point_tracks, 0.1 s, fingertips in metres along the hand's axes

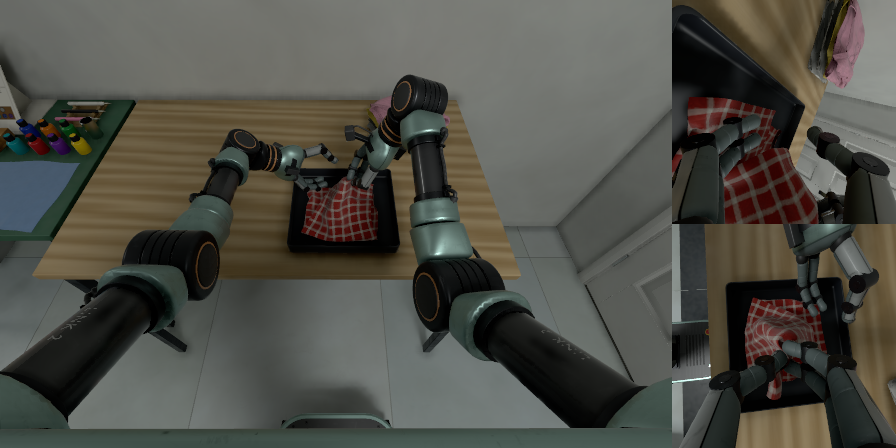R 44 -100 718, -40 45 80, 5 -86 51, 0, tips 0 -5 142, 12 7 145, -12 6 144. L -25 -137 823, 77 7 63, 47 -73 -49, 51, tips 0 34 145, 12 -34 147, -12 -33 147. Base. Head 0 54. Camera 1478, 0 -58 -81
0: (382.2, 144.1, 0.622)
1: (354.5, 182.2, 0.713)
2: (354.7, 175.2, 0.723)
3 thumb: (0.000, -0.005, 0.142)
4 index: (0.012, 0.007, 0.145)
5 middle: (-0.012, 0.006, 0.144)
10: (284.9, 161.0, 0.747)
11: (331.8, 158.5, 0.806)
12: (319.3, 180.9, 0.840)
13 thumb: (0.000, 0.034, 0.145)
14 index: (0.012, -0.034, 0.147)
15 middle: (-0.012, -0.033, 0.147)
base: (0.000, 0.000, 0.000)
head: (-0.001, 0.948)

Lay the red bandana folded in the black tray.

0: (382.2, 144.1, 0.622)
1: (354.5, 182.2, 0.713)
2: (354.6, 175.2, 0.723)
3 thumb: (0.000, 0.013, 0.131)
4 index: (0.012, -0.010, 0.137)
5 middle: (-0.012, -0.009, 0.137)
10: (288.2, 163.5, 0.751)
11: (334.5, 160.5, 0.810)
12: (322.2, 183.0, 0.845)
14 index: (0.012, -0.033, 0.147)
head: (-0.001, 0.947)
